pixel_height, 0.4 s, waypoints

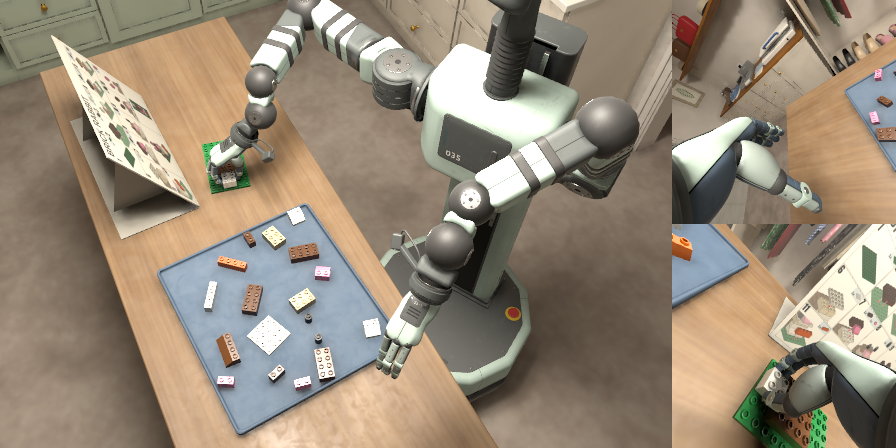R -252 1245 1012, 0 100 -2, -97 0 -24, 26, tips 13 20 104, 20 58 105, 5 58 105, -8 36 47. L 106 1008 473, 0 100 0, 56 0 83, 81, tips 13 10 103, 18 -89 104, 3 -89 105, -11 -90 102. Base. Camera 1280, 0 82 58, 100 0 0

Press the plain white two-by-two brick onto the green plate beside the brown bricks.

R228178026500500500486t502524492i499488497m500489496r500500500 L398342272
